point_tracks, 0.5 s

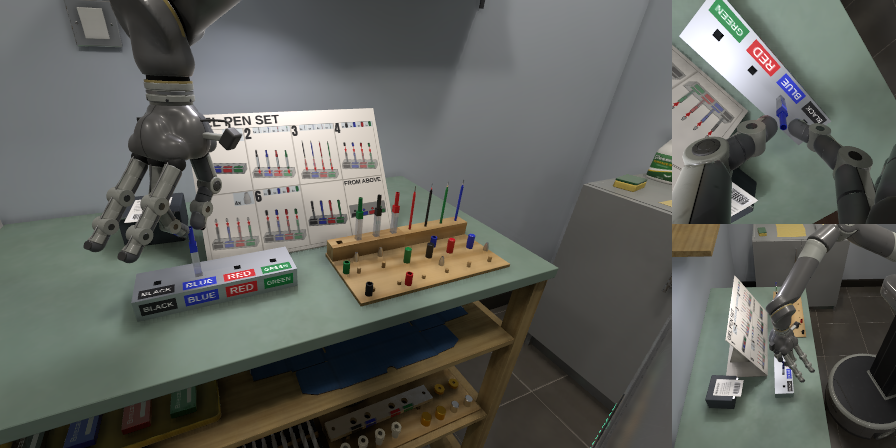R -232 -5 531, -5 91 41, -38 36 -85, 11, tips 0 -19 177, 30 125 157, 0 15 178, -30 124 158. Camera 389, 3 -89 -46
0: (176.6, 142.9, 0.482)
1: (194.6, 216.5, 0.544)
2: (179.8, 223.5, 0.518)
3: (0.000, -0.019, 0.177)
4: (0.030, 0.125, 0.157)
5: (0.000, 0.015, 0.178)
6: (-0.030, 0.124, 0.158)

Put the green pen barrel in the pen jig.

0: (221.4, 118.2, 0.494)
1: (235.2, 192.6, 0.559)
2: (220.5, 199.2, 0.527)
3: (0.000, -0.021, 0.176)
5: (0.000, 0.018, 0.178)
6: (-0.030, 0.125, 0.157)
